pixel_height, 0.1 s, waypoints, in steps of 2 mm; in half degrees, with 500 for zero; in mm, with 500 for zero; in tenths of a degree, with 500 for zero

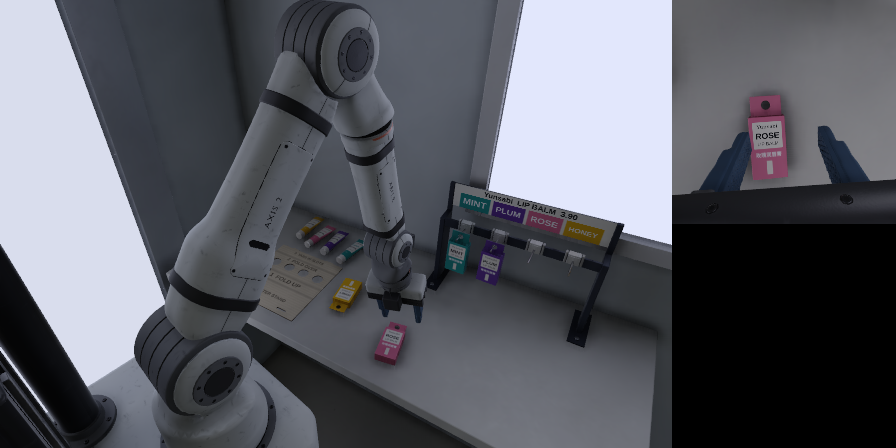R 114 681 645, 18 97 17, 92 -11 -37, 61. Base. Camera 1594, -2 57 82, 100 4 0

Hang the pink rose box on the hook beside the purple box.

R397317449492501508500 B500500500
